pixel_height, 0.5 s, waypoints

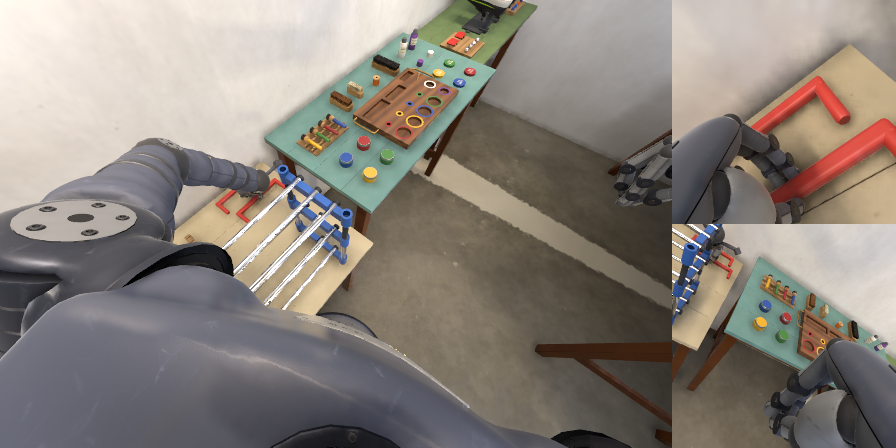R 430 298 196, 0 100 1, -64 -1 77, 0, tips 13 41 124, 23 47 125, 6 51 124, -10 41 61, -21 40 55. L -313 806 537, 0 100 0, 78 0 -62, 12, tips 15 -31 124, 24 -59 125, 6 -59 125, -9 -40 61, -21 -39 55. Base. Head 25 63. Camera 821, 0 89 45, 100 0 0

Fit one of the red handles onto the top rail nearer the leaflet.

R630196523t500503499i501503500m500499500r500500500l501501500 L253188061500505500488t503474489i498513495m500513494r500499496l500499497 B500500500
